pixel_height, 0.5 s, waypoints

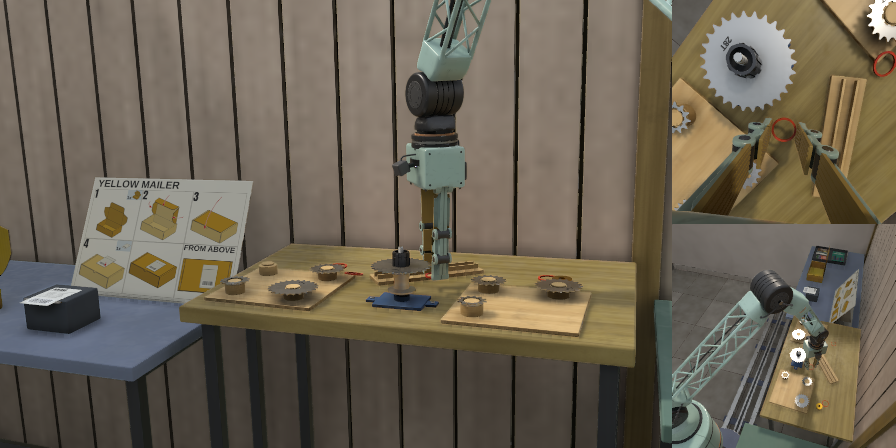R 184 409 1481, 0 100 1, -22 -1 98, 40. Base. Camera 463, -1 21 98, 100 4 0

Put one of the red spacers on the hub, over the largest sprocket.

R417226142499500500491 B500500500
